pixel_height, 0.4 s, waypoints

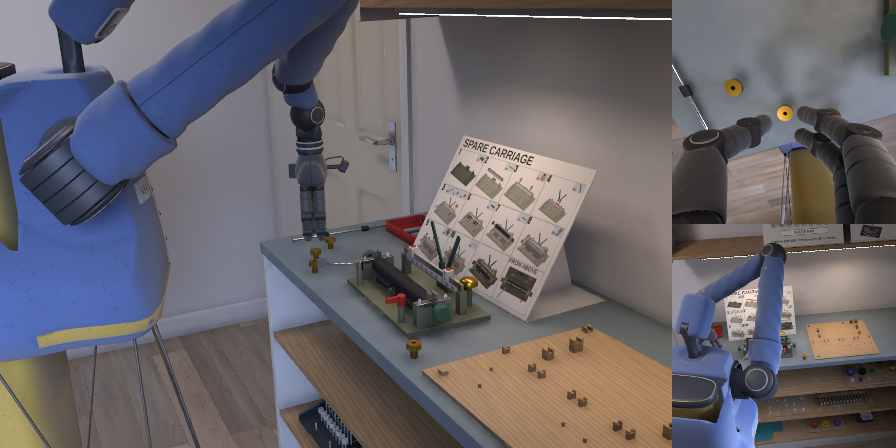R -73 518 1619, 0 100 0, 2 0 -100, 28, tips 0 -26 176, 15 25 178, -15 25 178. Base. Camera 597, -1 30 95, 100 5 0

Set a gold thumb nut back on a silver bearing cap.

R315245034500503500499t500500500i500501499m500500500 B500500500
